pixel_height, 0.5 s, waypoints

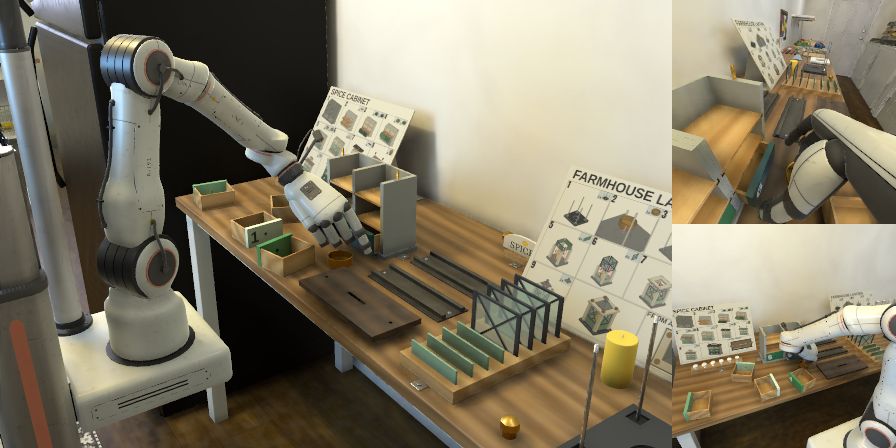R 21 644 1431, 41 88 26, 50 2 -86, 76, tips 22 0 177, 21 133 178, 9 62 105, -14 57 93, -30 56 84. Base. Camera 694, -1 39 92, 100 2 0

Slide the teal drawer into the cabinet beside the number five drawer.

R365246040506509501499t500500500i500500500m500500500r500500500l500500500 B500500500
